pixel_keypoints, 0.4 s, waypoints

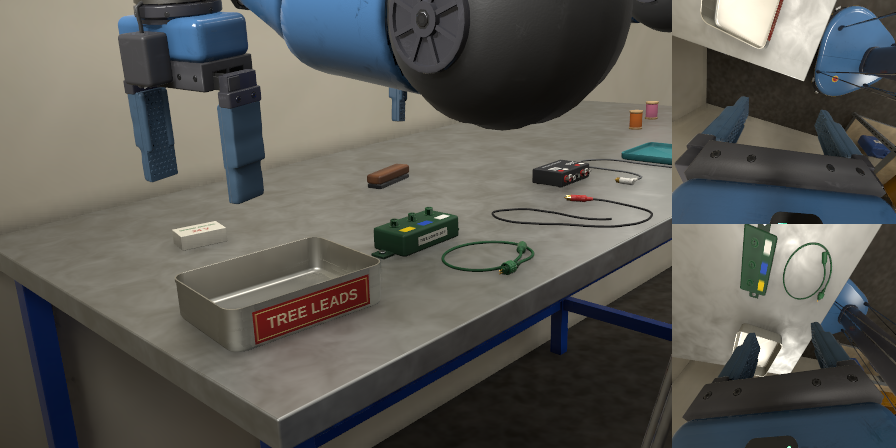R 118 -139 916, 0 99 15, 94 5 -34, 73. L -108 -40 590, 6 93 37, 76 19 -62, 94. Base. Camera 340, -6 -95 -29

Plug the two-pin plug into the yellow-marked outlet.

R605199516569343520630346501 L344192500 B500500500
